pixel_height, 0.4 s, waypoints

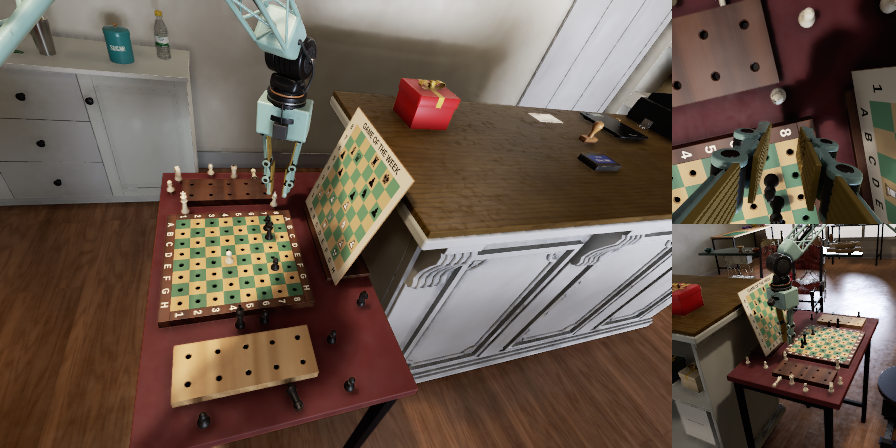R -57 554 762, 0 100 -2, 100 0 -7, 29. Base. Camera 662, 12 65 75, 98 -19 0

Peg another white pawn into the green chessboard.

R288169081502518499500
